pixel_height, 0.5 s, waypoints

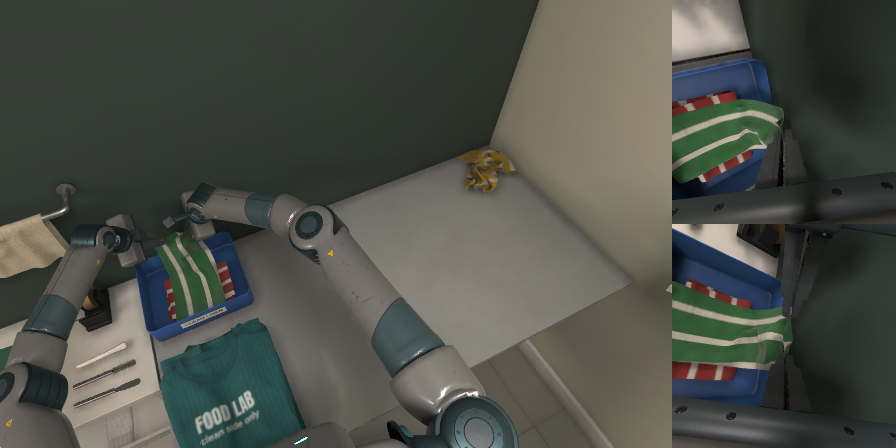R -468 941 711, -49 82 29, -36 -49 79, 3. L -550 942 673, 10 82 56, -36 -49 79, 4. Base. Camera 1119, -3 79 61, 100 4 0

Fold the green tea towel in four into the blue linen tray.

R189231165501500500497 L159242165501500500496 B500500500
